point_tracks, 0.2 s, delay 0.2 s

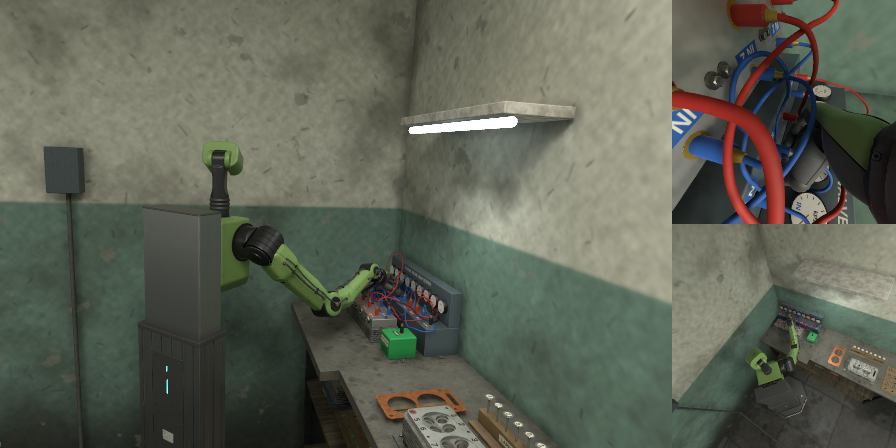R 283 300 1894, 81 57 10, 0 -16 99, 4, tips 18 32 106, 18 59 108, 7 44 75, -10 40 66. Base. Camera 1513, 5 -99 -16
0: (378.0, 276.5, 1.882)
1: (400.7, 292.9, 1.882)
2: (399.8, 291.2, 1.906)
3: (0.018, 0.032, 0.106)
4: (0.018, 0.059, 0.108)
5: (0.007, 0.044, 0.075)
6: (-0.010, 0.040, 0.066)
base: (0.000, 0.000, 0.000)

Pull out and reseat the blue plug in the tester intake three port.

0: (378.1, 276.5, 1.882)
1: (400.6, 292.8, 1.884)
2: (399.9, 291.4, 1.903)
3: (0.020, 0.053, 0.094)
4: (0.022, 0.039, 0.095)
5: (0.007, 0.044, 0.072)
6: (-0.010, 0.040, 0.063)
